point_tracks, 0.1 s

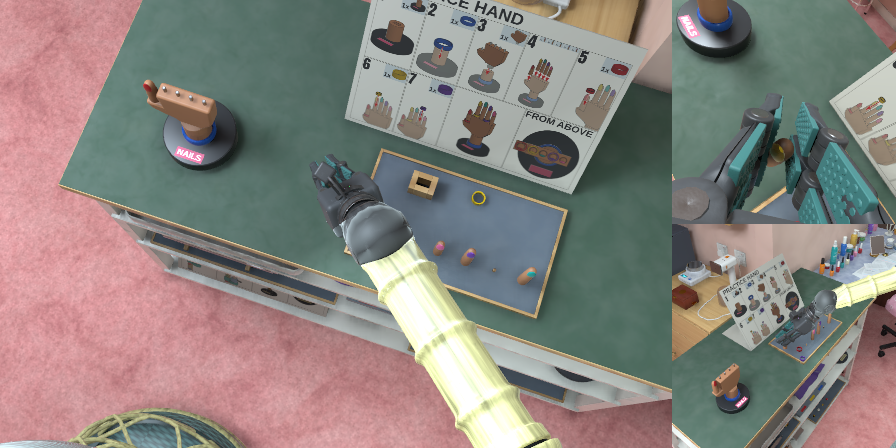R -11 -75 1253, -29 -41 87, 90 -43 11, 15. Camera 1343, 0 -27 -96
0: (351.7, 204.6, 1.149)
1: (317.6, 179.5, 1.251)
2: (337.6, 170.1, 1.255)

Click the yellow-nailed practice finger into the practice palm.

0: (318.4, 186.9, 1.137)
1: (288.8, 161.9, 1.240)
2: (304.7, 154.5, 1.243)
